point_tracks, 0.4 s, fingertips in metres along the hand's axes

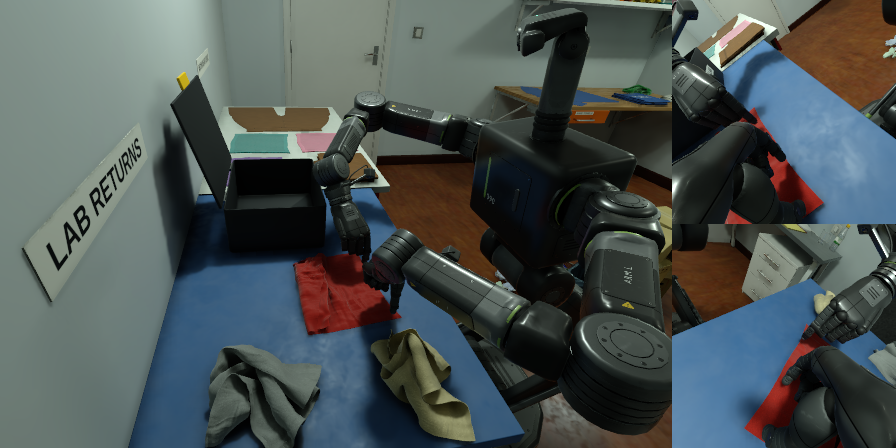R 56 73 907, 4 80 59, 45 52 -73, 34, tips 15 13 124, 15 81 126, 7 43 74, -10 40 66, -22 39 59. L 118 162 772, 5 85 53, 12 52 -84, 33, tips 15 -14 125, 15 -80 126, 6 -44 75, -10 -40 66, -22 -39 60. Base. Camera 577, 5 -84 -53
0: (356.4, 213.2, 0.836)
1: (351.4, 245.0, 0.927)
2: (361.7, 256.9, 0.887)
3 thumb: (0.015, 0.013, 0.124)
4 index: (0.015, 0.081, 0.126)
5 middle: (0.007, 0.043, 0.074)
6 ring: (-0.010, 0.040, 0.066)
7 little: (-0.022, 0.039, 0.059)
10: (389.8, 252.7, 0.708)
11: (391.2, 304.5, 0.749)
12: (385.3, 287.7, 0.794)
13 thumb: (0.015, -0.014, 0.125)
14 index: (0.015, -0.080, 0.126)
15 middle: (0.006, -0.044, 0.075)
16 ring: (-0.010, -0.040, 0.066)
17 little: (-0.022, -0.039, 0.060)
base: (0.000, 0.000, 0.000)

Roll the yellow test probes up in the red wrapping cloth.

0: (356.2, 214.1, 0.836)
1: (351.3, 245.9, 0.927)
2: (361.5, 257.7, 0.888)
4 index: (0.015, 0.080, 0.126)
7 little: (-0.021, 0.039, 0.059)
10: (389.4, 253.2, 0.710)
11: (391.0, 304.7, 0.751)
12: (384.8, 288.0, 0.796)
14 index: (0.014, -0.080, 0.126)
15 middle: (0.006, -0.043, 0.074)
17 little: (-0.021, -0.038, 0.060)
